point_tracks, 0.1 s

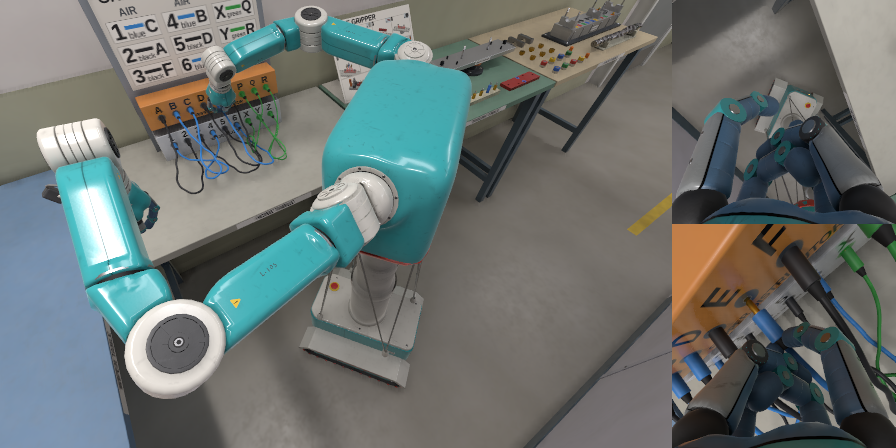R -375 -378 1065, -29 22 93, 49 87 -5, 0, tips 0 18 95, 7 0 121, 0 -16 66, -9 0 121. L -366 9 602, -17 50 85, -75 -63 22, 0, tips 0 -18 95, 15 0 123, 0 16 67, -15 0 123. Base. Camera 1597, 1 -62 -78
0: (219.5, 85.7, 0.953)
1: (219.7, 105.6, 1.065)
2: (222.6, 110.8, 1.064)
3: (0.000, 0.018, 0.095)
4: (0.007, 0.000, 0.121)
5: (0.000, -0.016, 0.066)
6: (-0.009, 0.000, 0.121)
10: (111.4, 190.5, 0.500)
11: (135.2, 224.7, 0.605)
12: (141.8, 231.4, 0.600)
13: (0.000, -0.018, 0.095)
14: (0.015, 0.000, 0.123)
15: (0.000, 0.016, 0.067)
16: (-0.015, 0.000, 0.123)
base: (0.000, 0.000, 0.000)

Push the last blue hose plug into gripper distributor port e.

0: (218.9, 83.7, 0.951)
1: (219.1, 103.8, 1.064)
2: (221.9, 109.0, 1.062)
3: (0.000, 0.023, 0.084)
4: (-0.006, 0.000, 0.113)
5: (0.000, -0.016, 0.075)
6: (0.004, 0.000, 0.113)
10: (111.4, 190.2, 0.501)
11: (135.2, 224.5, 0.605)
12: (141.7, 231.2, 0.601)
13: (0.000, -0.024, 0.085)
15: (0.000, 0.017, 0.076)
